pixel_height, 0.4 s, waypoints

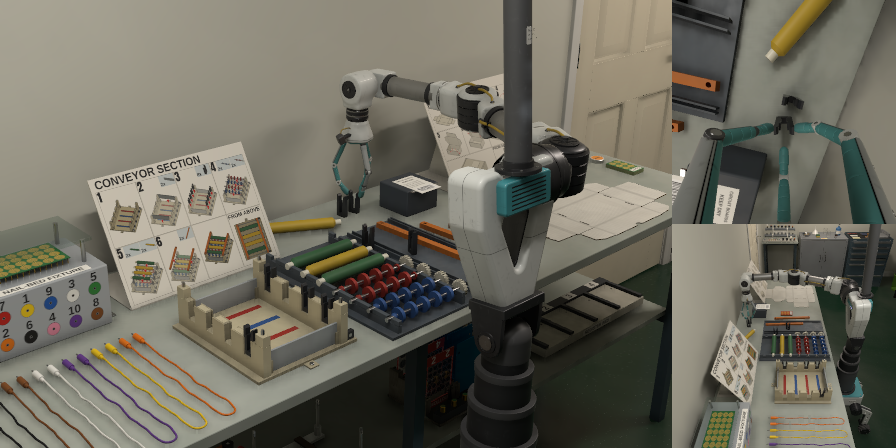R 61 973 2514, 0 100 0, -45 0 89, 36, tips 0 -24 200, 21 12 200, -22 12 200. Base. Camera 1033, 0 39 92, 100 -1 0

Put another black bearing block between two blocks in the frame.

R355190060500500500478t500506499i491494498m507496498 B500501500
